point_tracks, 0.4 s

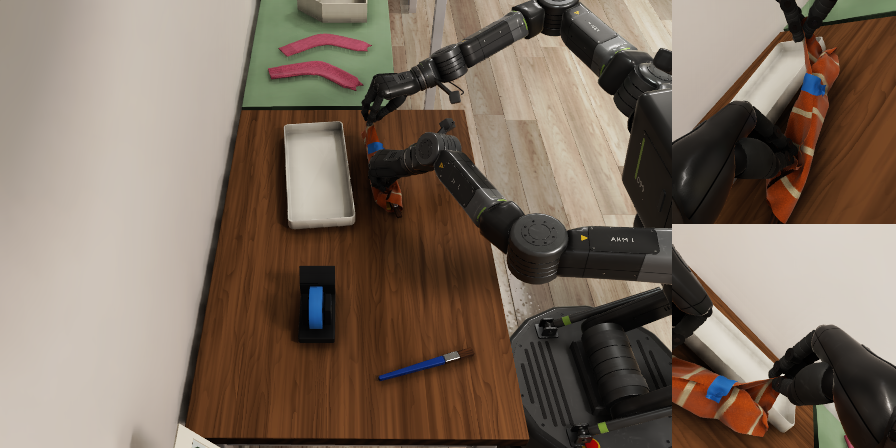R 81 -249 1538, -54 65 54, -78 -14 -61, 0, tips 16 42 125, 25 49 125, 5 48 126, -10 43 56, -22 42 51. L 115 -94 1506, -4 57 82, 87 43 -25, 0, tips 14 -45 124, 23 -50 126, 3 -46 124, -10 -43 56, -22 -42 51. Base. Camera 1078, -1 -68 -74
0: (399.3, 78.9, 1.473)
1: (372.5, 118.7, 1.545)
2: (366.2, 116.7, 1.532)
3: (0.016, 0.042, 0.125)
4: (0.025, 0.049, 0.125)
5: (0.005, 0.048, 0.126)
6: (-0.010, 0.043, 0.056)
7: (-0.022, 0.042, 0.051)
10: (390.5, 148.4, 1.407)
11: (388.4, 184.4, 1.504)
12: (380.7, 180.8, 1.508)
13: (0.014, -0.045, 0.124)
14: (0.023, -0.050, 0.126)
15: (0.003, -0.046, 0.124)
16: (-0.010, -0.043, 0.056)
17: (-0.022, -0.042, 0.051)
base: (0.000, 0.000, 0.000)

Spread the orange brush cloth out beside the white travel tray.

0: (398.7, 76.5, 1.465)
1: (371.8, 116.6, 1.537)
2: (365.4, 114.6, 1.524)
3: (0.017, 0.064, 0.114)
4: (0.021, 0.038, 0.120)
5: (0.005, 0.036, 0.119)
7: (-0.021, 0.041, 0.051)
10: (390.3, 149.7, 1.410)
11: (388.4, 185.5, 1.506)
12: (380.8, 182.0, 1.511)
13: (0.018, -0.066, 0.114)
14: (0.020, -0.038, 0.121)
15: (0.005, -0.038, 0.120)
16: (-0.011, -0.042, 0.056)
